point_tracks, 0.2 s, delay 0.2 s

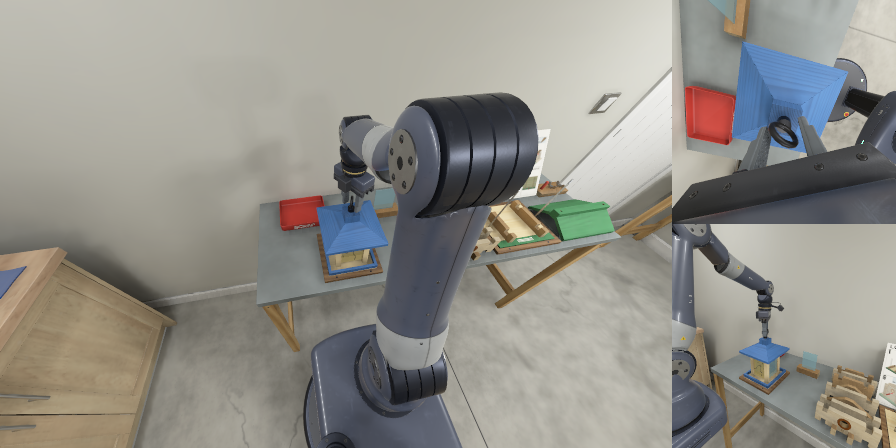R 47 -62 676, 0 64 77, 67 57 -48, 42. Base. Head -12 50. Camera 756, 0 -64 -77
0: (353.1, 169.7, 0.583)
1: (343.6, 197.3, 0.690)
2: (358.1, 208.0, 0.661)
base: (0.000, 0.000, 0.000)
head: (-0.209, 0.873)

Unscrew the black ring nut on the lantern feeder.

0: (353.1, 169.7, 0.584)
1: (352.2, 193.6, 0.701)
2: (349.2, 212.1, 0.651)
head: (-0.210, 0.871)
